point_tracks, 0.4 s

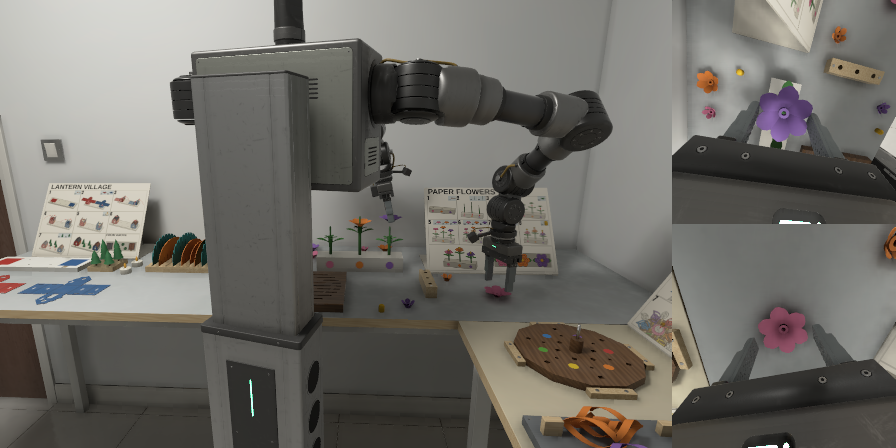R 461 163 1110, 1 97 23, -26 -22 94, 77. L 181 -26 1306, 22 95 22, -6 24 -97, 66. Base. Camera 474, -1 -97 -24
0: (501.3, 239.9, 1.081)
1: (509.0, 287.0, 1.064)
2: (486.7, 274.6, 1.155)
10: (382.3, 180.2, 1.279)
11: (390.1, 218.2, 1.264)
12: (388.3, 212.5, 1.348)
base: (0.000, 0.000, 0.000)

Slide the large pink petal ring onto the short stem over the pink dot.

0: (501.0, 248.2, 1.086)
1: (507.6, 294.8, 1.073)
2: (486.9, 282.5, 1.158)
10: (381.2, 186.6, 1.281)
11: (388.9, 224.5, 1.266)
12: (387.2, 218.6, 1.348)
